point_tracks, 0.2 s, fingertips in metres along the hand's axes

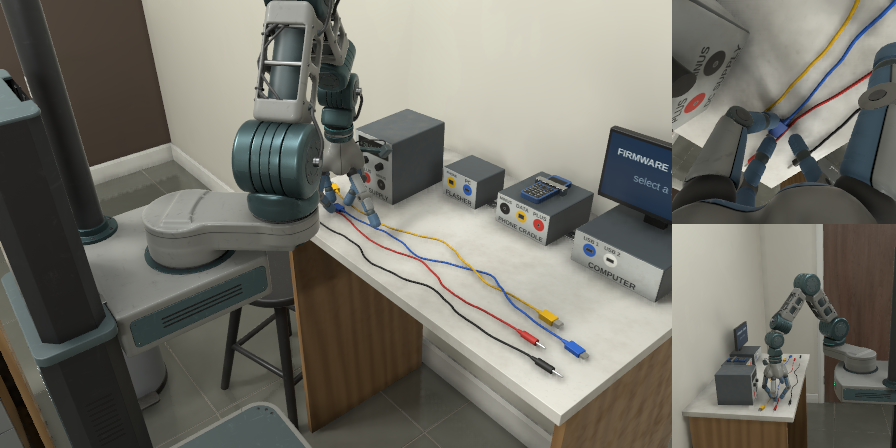R 8 -48 1349, 1 82 58, -82 34 -46, 25, tips 0 -22 158, 126 0 136, 0 22 158, -29 0 158. Base. Camera 701, -5 -85 -53
0: (338.1, 152.6, 1.280)
1: (346.9, 197.8, 1.360)
2: (330.1, 204.4, 1.339)
3 thumb: (0.000, -0.022, 0.158)
4 index: (0.126, 0.000, 0.136)
5 middle: (0.000, 0.022, 0.158)
6 ring: (-0.029, 0.000, 0.158)
base: (0.000, 0.000, 0.000)

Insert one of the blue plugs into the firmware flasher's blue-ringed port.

0: (339.1, 152.8, 1.281)
1: (347.7, 197.8, 1.361)
2: (331.2, 204.7, 1.339)
3 thumb: (0.000, -0.022, 0.157)
6 ring: (-0.028, 0.000, 0.158)
